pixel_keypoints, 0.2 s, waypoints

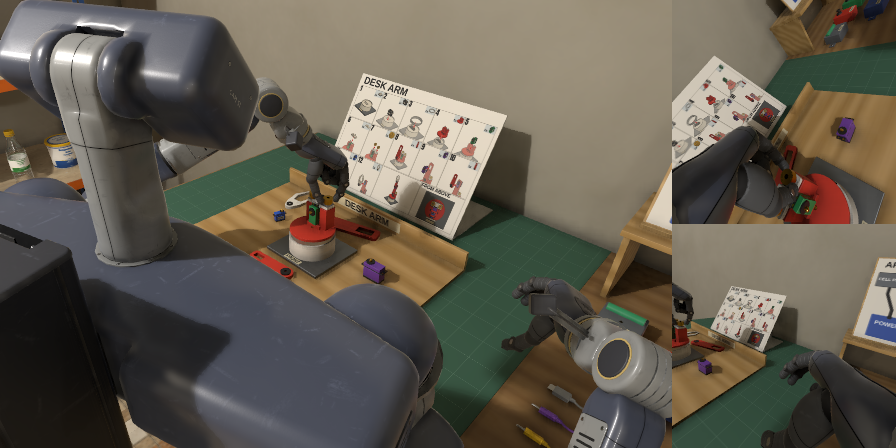R 264 139 730, -38 39 84, 45 -72 53, 68, tips 15 5 124, 24 89 125, 6 88 125, -10 40 66, -22 39 59. L -17 -55 1022, -4 83 55, -96 13 -25, 7, tips 16 -32 124, 15 -65 125, 7 -44 67, -10 -41 60, -22 -40 55. Base. Camera 657, 3 -84 -55

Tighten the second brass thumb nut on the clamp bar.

R743609500670680498686604501t500500500i500500500m500500500r500500500l500500499 L492378499486461497495457502t500499500i500500500m500500500r500500500l501500499 B500500500
